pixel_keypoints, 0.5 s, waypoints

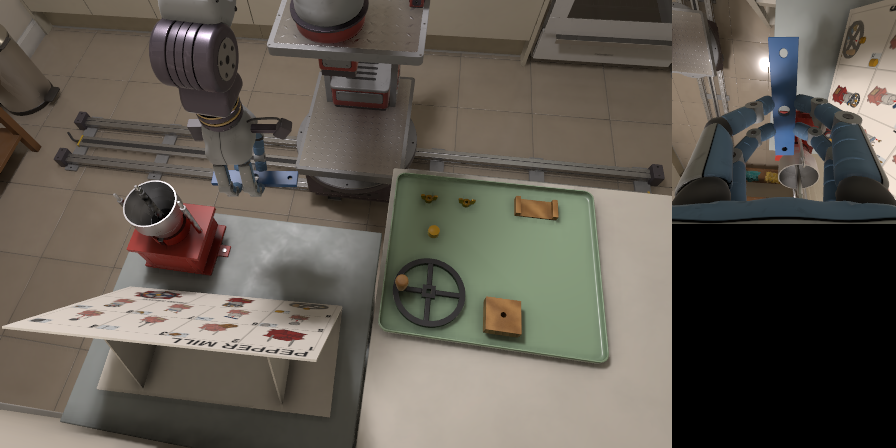R -141 -77 745, 7 45 89, -4 89 -45, 19, tips 18 -17 146, 18 18 146, -18 18 146, -18 -17 146. Base. Camera 832, -7 -46 -88

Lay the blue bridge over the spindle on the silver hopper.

R256349445301414449296435457t500530483i500457473m500458473r500541475 B500500500
